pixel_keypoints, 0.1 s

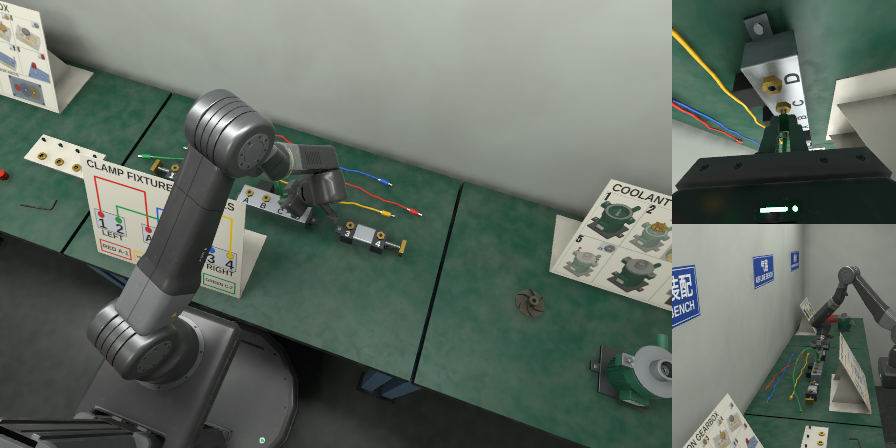R -141 -67 1147, -56 6 83, -49 78 -39, 12. Base. Camera 1088, 3 -43 -90

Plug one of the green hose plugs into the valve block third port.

R470455502450459500446467504 B500500500
